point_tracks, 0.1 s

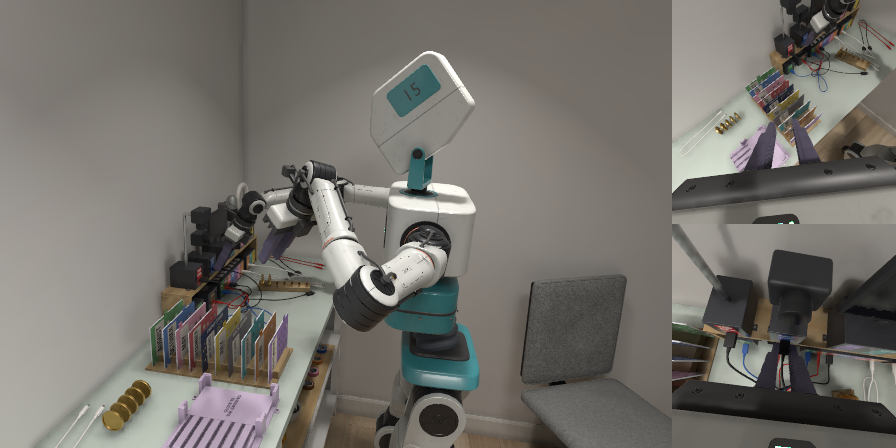R -392 140 1574, -50 80 32, 17 -28 95, 18. L -155 74 1103, -46 65 60, 68 -18 71, 30. Base. Camera 767, 5 -96 -29
0: (234.1, 236.3, 1.535)
1: (216.3, 266.5, 1.556)
2: (220.8, 262.5, 1.591)
10: (289.8, 221.2, 1.031)
11: (277.4, 251.9, 1.121)
12: (260.8, 256.7, 1.085)
base: (0.000, 0.000, 0.000)

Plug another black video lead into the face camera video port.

0: (233.8, 236.7, 1.535)
1: (215.1, 267.8, 1.549)
2: (221.4, 262.1, 1.599)
10: (289.7, 221.2, 1.031)
11: (277.3, 252.0, 1.121)
12: (260.7, 256.7, 1.086)
